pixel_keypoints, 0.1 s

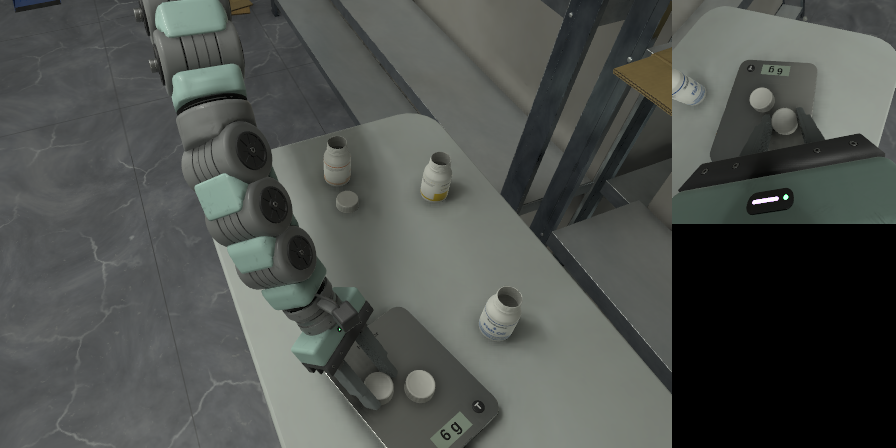R 60 228 738, 53 74 41, -51 67 -55, 43. Base. Camera 759, 0 -63 -78

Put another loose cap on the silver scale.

R497654500553704505529771496 B500500500
